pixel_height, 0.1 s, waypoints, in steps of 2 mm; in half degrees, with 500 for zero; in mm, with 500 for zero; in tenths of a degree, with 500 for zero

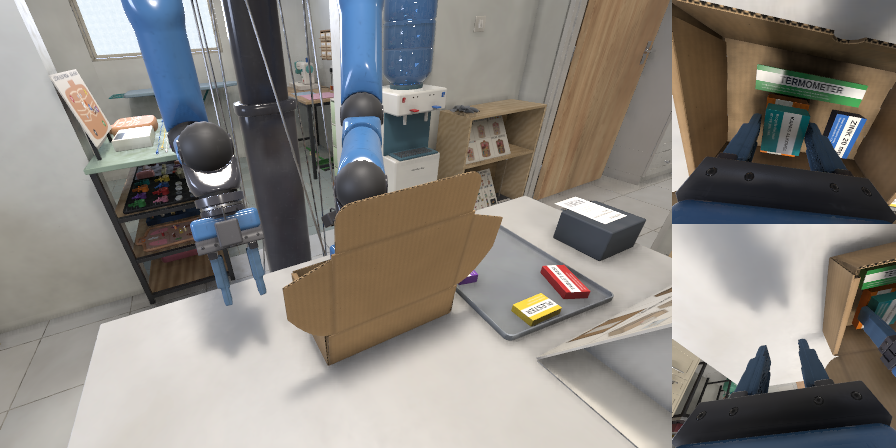R -161 334 377, 17 91 -39, 92 0 40, 40. L 25 411 424, 0 100 0, 91 0 41, 62. Base. Camera 1234, -3 51 86, 100 5 0

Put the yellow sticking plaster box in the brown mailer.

R244290450499501500500 L363281434490500496500 B500499500
